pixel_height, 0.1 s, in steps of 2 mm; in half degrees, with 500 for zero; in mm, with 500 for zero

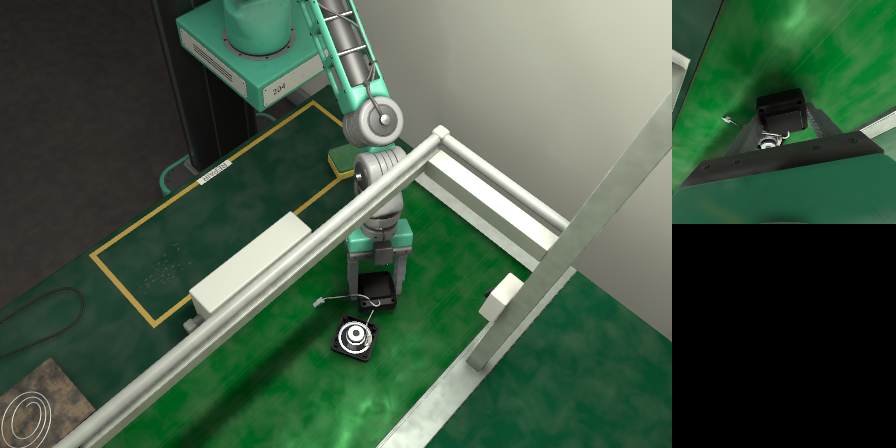R 128 972 465, 5 94 -34, 99 0 16, 72. Camera 1767, 5 85 53, 100 -6 0

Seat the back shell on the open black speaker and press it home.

R369295406500492500495
